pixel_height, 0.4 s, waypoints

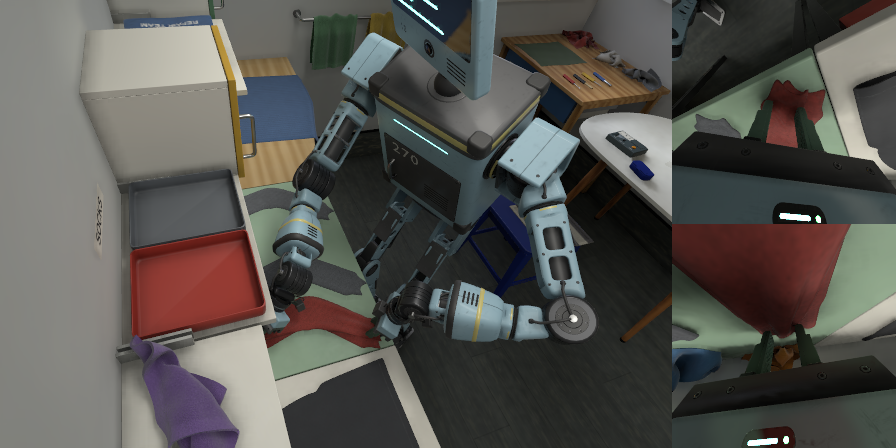R -135 991 462, -54 73 -41, 60 -1 -80, 31. L 198 993 506, -32 94 13, -39 0 -92, 32. Base. Camera 1012, 7 75 66, 100 -10 0

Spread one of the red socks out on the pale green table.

R246335025501500500511 L372326023500500500510
